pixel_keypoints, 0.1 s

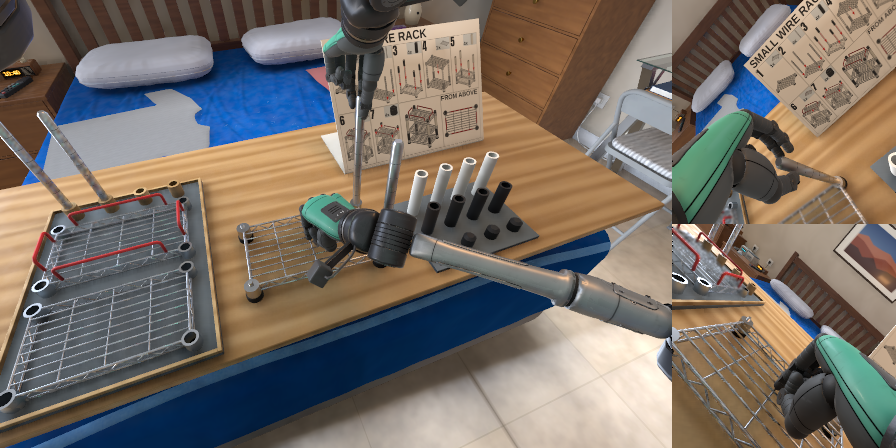R -47 23 595, -24 40 88, -60 -78 19, 0, tips 21 44 80, 17 50 125, 6 44 74, -10 40 66, -22 38 60. L 41 -196 516, 1 68 73, 19 72 -67, 23, tips 15 -28 124, 24 -66 125, 6 -66 125, -9 -40 66, -21 -39 59. Base. Head 6 39. Camera 683, -1 -68 -73

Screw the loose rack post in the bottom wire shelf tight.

R488483525480532519473520520t500500500i500498498m500500500r500500500l500500500 L527196505525329509520315498t500496500i500504500m500505499r499500500l500500500 B500500500
